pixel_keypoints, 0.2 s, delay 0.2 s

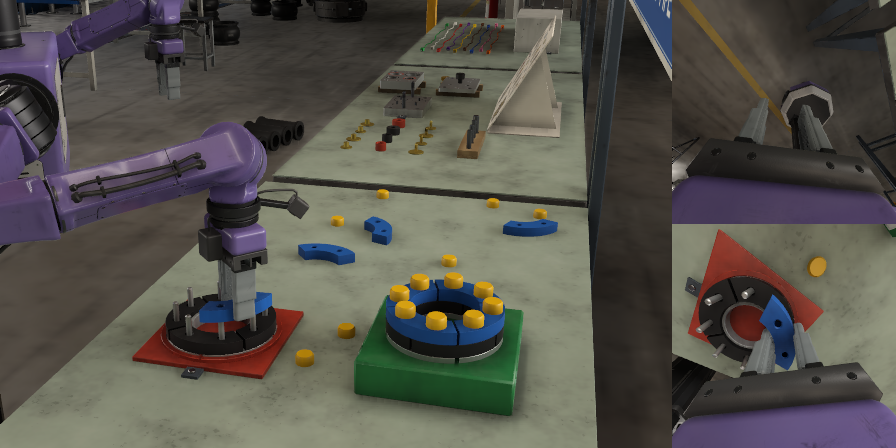R -133 109 1142, 0 93 36, 51 31 -80, 29. L -381 -302 1923, 0 93 36, 51 31 -80, 44. Base. Camera 595, 0 -93 -36

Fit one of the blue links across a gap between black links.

R398508504399625493405634514 L330223500 B500500500
